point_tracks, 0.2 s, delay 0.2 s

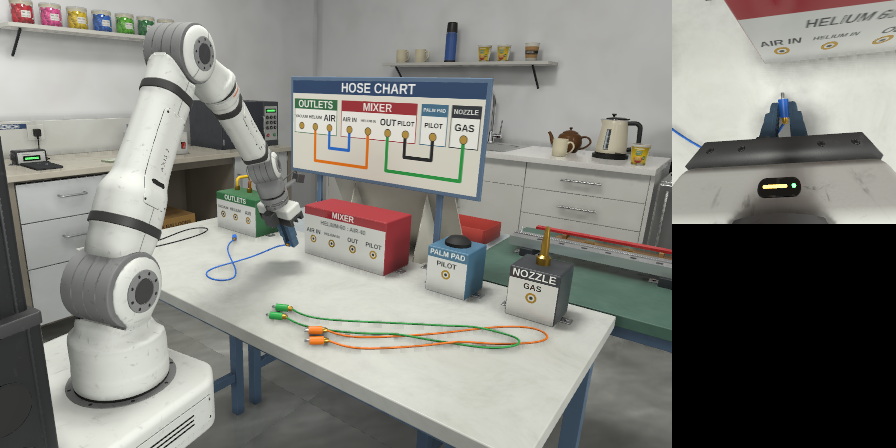R -118 44 1288, 24 80 56, 77 20 -61, 13. Base. Camera 450, 2 -96 -27
0: (276.0, 202.2, 1.222)
1: (285.3, 238.4, 1.299)
2: (294.4, 241.2, 1.278)
base: (0.000, 0.000, 0.000)

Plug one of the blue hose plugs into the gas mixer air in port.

0: (278.3, 203.4, 1.229)
1: (289.5, 239.7, 1.302)
2: (295.0, 241.4, 1.290)
